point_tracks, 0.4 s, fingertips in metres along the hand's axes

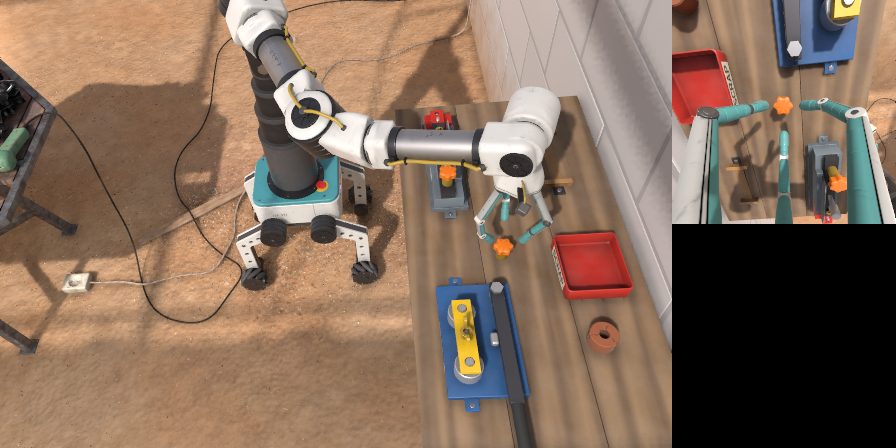R 327 13 1111, 11 60 80, -80 -42 42, 54, tips 0 -33 200, 29 17 199, -29 17 200. Base. Camera 1865, -11 -59 -80
0: (513.8, 189.6, 1.015)
1: (523.2, 238.0, 1.095)
2: (487.4, 221.6, 1.126)
3 thumb: (0.000, -0.033, 0.200)
4 index: (0.029, 0.017, 0.199)
5 middle: (-0.029, 0.017, 0.200)
base: (0.000, 0.000, 0.000)

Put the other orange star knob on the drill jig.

0: (513.2, 193.9, 1.024)
1: (522.6, 241.7, 1.104)
2: (487.1, 225.3, 1.135)
